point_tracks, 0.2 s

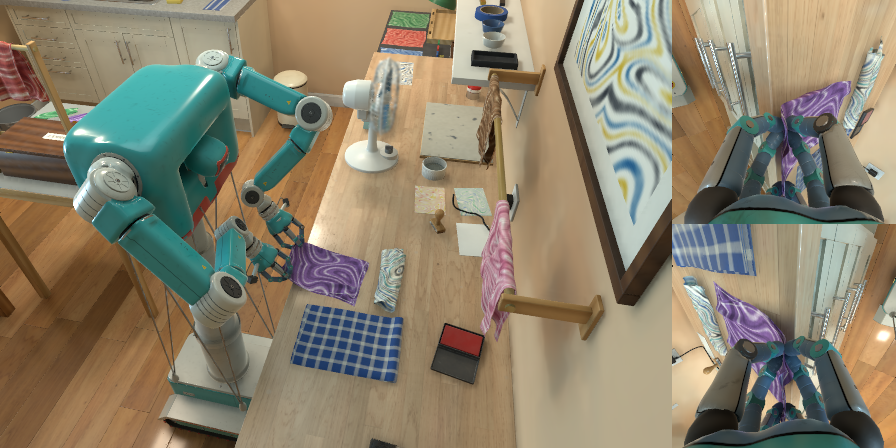R -143 147 1391, 64 58 50, -43 -28 86, 3, tips 0 -9 121, 9 0 121, 0 8 121, -9 0 121. L -116 61 1482, 60 71 38, 72 -68 14, 7, tips 0 11 121, 8 0 121, 0 -9 121, -10 0 122. Base. Camera 2011, -1 -73 -69
0: (255.9, 250.7, 1.331)
1: (287.1, 275.0, 1.381)
2: (284.4, 272.1, 1.401)
3: (0.000, -0.009, 0.121)
4: (0.009, 0.000, 0.121)
5: (0.000, 0.008, 0.121)
6: (-0.009, 0.000, 0.121)
10: (272.5, 215.0, 1.437)
11: (300.9, 239.6, 1.484)
12: (294.5, 245.6, 1.480)
13: (0.000, 0.011, 0.121)
14: (0.008, 0.000, 0.121)
15: (0.000, -0.009, 0.121)
16: (-0.010, 0.000, 0.122)
base: (0.000, 0.000, 0.000)

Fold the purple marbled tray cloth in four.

0: (255.6, 245.9, 1.316)
1: (284.6, 271.4, 1.374)
2: (282.0, 268.7, 1.390)
3: (0.000, -0.001, 0.117)
4: (-0.002, 0.000, 0.114)
5: (0.000, -0.004, 0.114)
6: (0.004, 0.000, 0.114)
10: (272.4, 210.2, 1.422)
11: (298.0, 237.0, 1.474)
12: (293.0, 241.3, 1.471)
13: (0.000, 0.010, 0.121)
14: (0.007, 0.000, 0.119)
15: (0.000, -0.006, 0.119)
16: (-0.005, 0.000, 0.119)
